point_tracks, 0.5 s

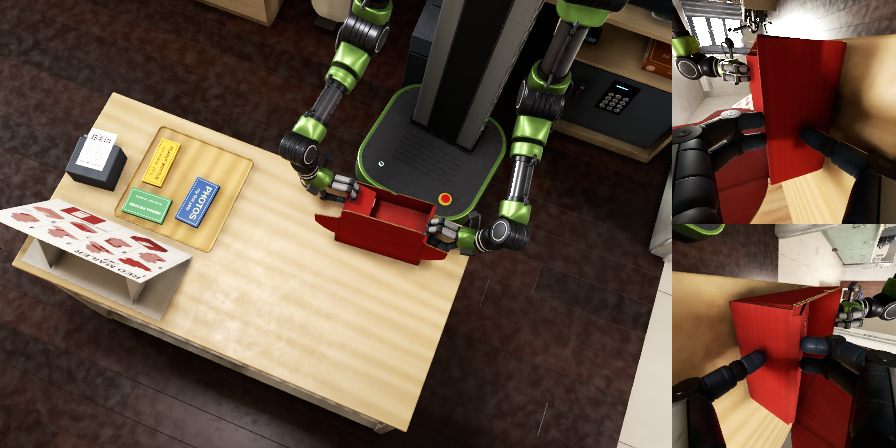R 40 -67 1839, 77 47 42, 56 -19 -81, 32, tips 0 -26 131, 12 24 130, -12 23 131. L 242 26 1815, -92 -16 36, 24 49 84, 32, tips 0 25 130, 12 -25 131, -12 -23 131. Base. Camera 2548, 1 -32 -95
0: (315.1, 176.4, 1.788)
1: (344.3, 200.6, 1.860)
2: (355.5, 196.3, 1.817)
3: (0.000, -0.026, 0.131)
4: (0.012, 0.024, 0.130)
5: (-0.012, 0.023, 0.131)
10: (469.7, 239.9, 1.772)
11: (426.6, 237.2, 1.837)
12: (424.0, 227.9, 1.793)
13: (0.000, 0.025, 0.130)
14: (0.012, -0.025, 0.131)
15: (-0.012, -0.023, 0.131)
base: (0.000, 0.000, 0.000)

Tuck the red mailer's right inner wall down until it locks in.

0: (324.7, 176.4, 1.773)
1: (344.8, 201.2, 1.864)
2: (358.5, 199.7, 1.831)
3: (0.000, -0.024, 0.130)
4: (0.012, 0.022, 0.130)
10: (469.4, 240.0, 1.777)
11: (426.0, 235.8, 1.835)
12: (424.2, 229.5, 1.805)
13: (0.000, 0.024, 0.130)
14: (0.012, -0.011, 0.127)
15: (-0.012, -0.018, 0.130)
